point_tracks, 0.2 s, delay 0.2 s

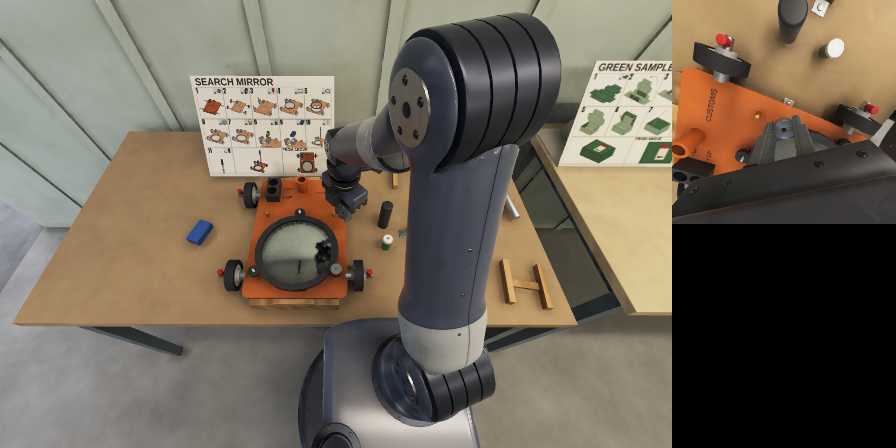R 19 -28 728, 0 55 83, 64 64 -42, 25. Base. Head 0 57. Camera 716, 0 -54 -84
0: (343.4, 180.6, 0.628)
1: (336.7, 206.7, 0.737)
2: (348.1, 217.5, 0.718)
base: (0.000, 0.000, 0.000)
head: (-0.001, 0.996)

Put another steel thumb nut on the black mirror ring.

0: (317.4, 172.0, 0.631)
1: (314.1, 203.2, 0.733)
2: (325.1, 205.8, 0.729)
